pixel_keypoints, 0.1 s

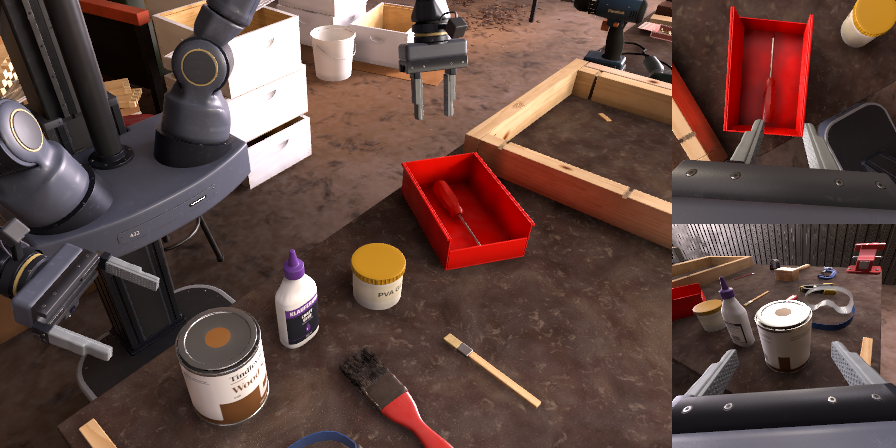R -271 117 705, 93 37 2, -23 62 -75, 110. L 178 -206 987, 9 93 36, -97 15 -16, 46. Camera 663, -2 -78 -63

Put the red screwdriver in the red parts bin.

done
